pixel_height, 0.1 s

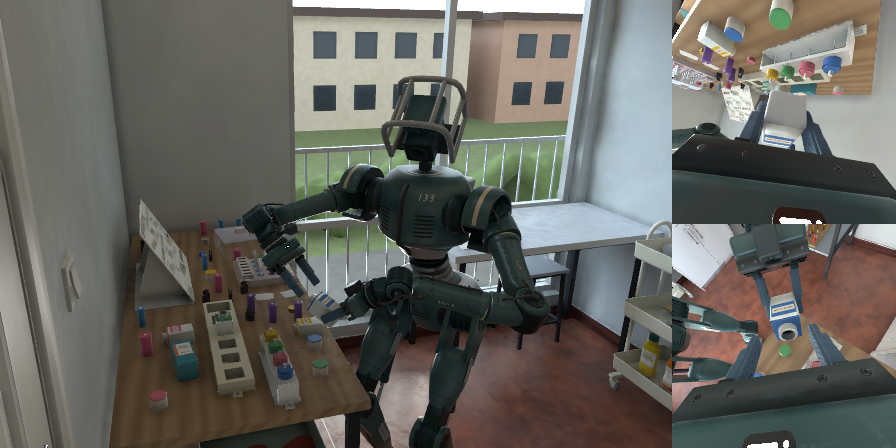R -67 589 1261, 61 73 -31, -45 0 -89, 66. L -5 646 1225, -74 57 37, -45 0 -90, 45. Base. Camera 853, 0 32 95, 100 -1 0

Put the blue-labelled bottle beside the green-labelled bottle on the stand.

R308288259 L331313208500500500485 B500500500
